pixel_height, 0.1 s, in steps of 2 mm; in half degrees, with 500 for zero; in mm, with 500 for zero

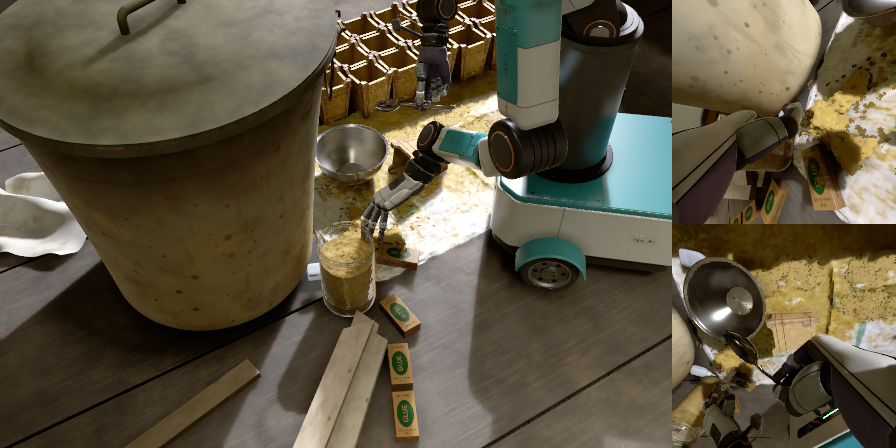R 149 978 1297, -23 30 -93, 16 95 27, 0, tips 16 42 121, 24 54 121, 7 55 122, -8 29 64, -17 31 56. L 72 1112 1032, 4 94 -34, 99 0 13, 11, tips 65 -81 73, 21 -103 119, 4 -112 121, -12 -105 120, -33 -80 107. Camera 1204, -3 72 69, 100 4 0

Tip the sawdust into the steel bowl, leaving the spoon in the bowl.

R419104113500500500500t502511495i497492497m499497499r500500499l500500501 L391229046500500500499t500500499i500500500m500501500r500501500l500501501
